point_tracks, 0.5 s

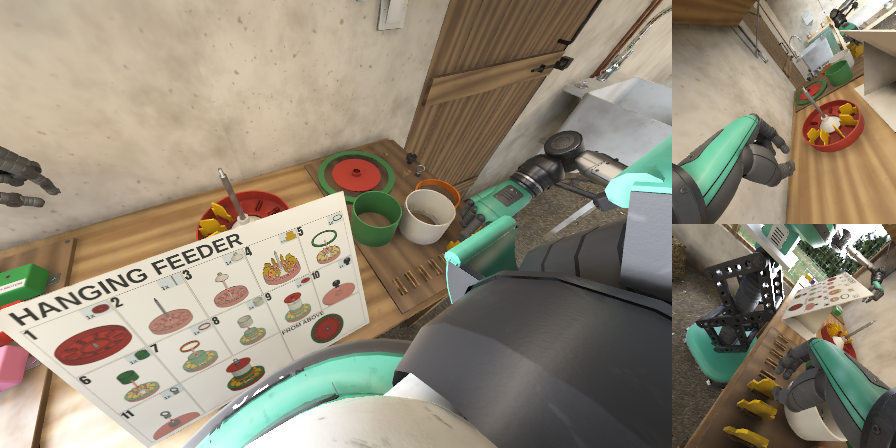R 313 35 514, -12 64 76, -87 29 -39, 17, tips 15 31 125, 24 62 126, 6 62 126, -10 40 66, -22 39 59. L -483 -48 368, 23 39 89, -71 69 -12, 5, tips 15 -33 125, 16 -61 126, 6 -44 75, -10 -40 66, -22 -39 60. Base. Head -31 50. Camera 518, 3 -60 -80
0: (509.5, 200.5, 0.423)
1: (477.3, 235.7, 0.521)
2: (467.0, 240.8, 0.507)
3: (0.015, 0.031, 0.125)
4: (0.024, 0.062, 0.126)
5: (0.006, 0.062, 0.126)
6: (-0.010, 0.040, 0.066)
7: (-0.022, 0.039, 0.059)
10: (-106.4, 141.2, 0.261)
11: (32.3, 198.7, 0.366)
12: (45.5, 188.5, 0.369)
13: (0.015, -0.033, 0.125)
14: (0.016, -0.061, 0.126)
15: (0.006, -0.044, 0.075)
16: (-0.010, -0.040, 0.066)
17: (-0.022, -0.039, 0.060)
base: (0.000, 0.000, 0.000)
head: (-0.549, 0.878)

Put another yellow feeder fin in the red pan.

0: (503.4, 204.8, 0.435)
1: (473.2, 238.4, 0.533)
2: (463.1, 243.6, 0.519)
3: (0.015, 0.030, 0.124)
4: (0.024, 0.063, 0.125)
5: (0.006, 0.063, 0.126)
6: (-0.010, 0.040, 0.065)
7: (-0.021, 0.039, 0.059)
10: (-106.3, 141.0, 0.261)
11: (32.3, 198.7, 0.366)
12: (45.4, 188.6, 0.369)
13: (0.015, -0.033, 0.124)
14: (0.015, -0.062, 0.126)
15: (0.006, -0.044, 0.074)
17: (-0.021, -0.039, 0.060)
